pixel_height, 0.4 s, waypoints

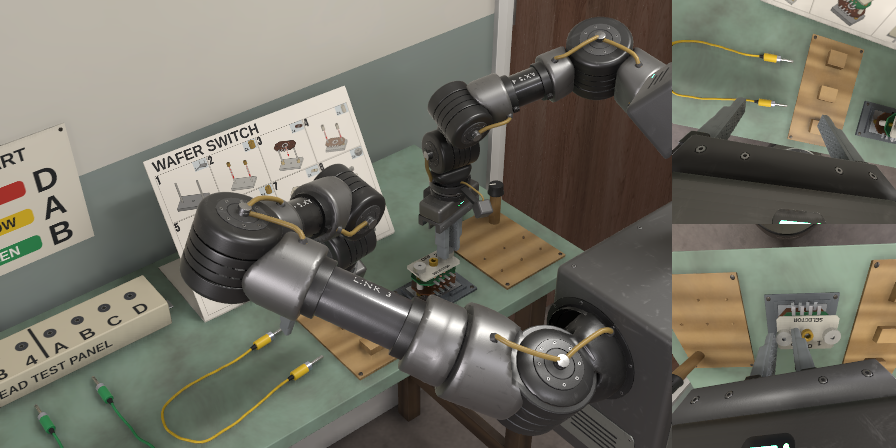R 141 1031 1292, 0 100 0, -68 0 -74, 21. L -88 990 1095, -25 91 32, 79 0 61, 100. Base. Camera 1120, -3 60 80, 100 6 0

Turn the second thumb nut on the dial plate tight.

R447246089500478500514 L314310130
